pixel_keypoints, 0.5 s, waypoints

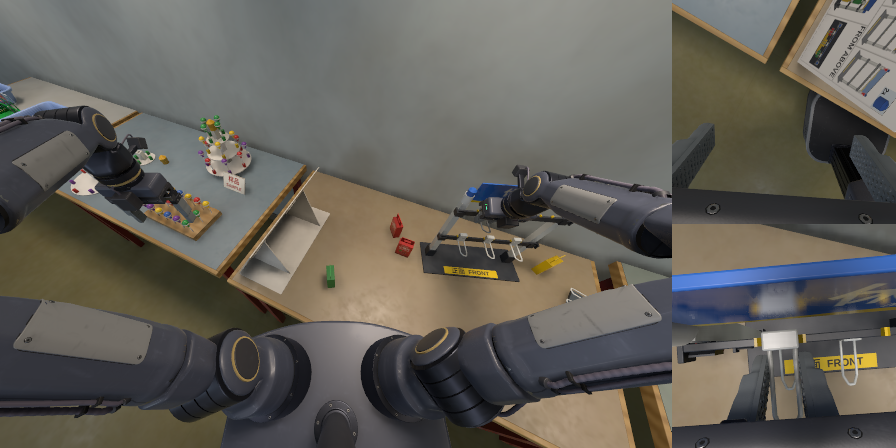R 440 -13 665, 4 24 97, 99 9 -6, 23. L -410 -17 539, 0 58 81, 100 0 0, 110. Base. Head 0 54. Camera 830, 0 -58 -81

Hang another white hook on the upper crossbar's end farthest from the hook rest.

R675473500635491501656493499 L292433500356488500303488500 B500500500 E500500
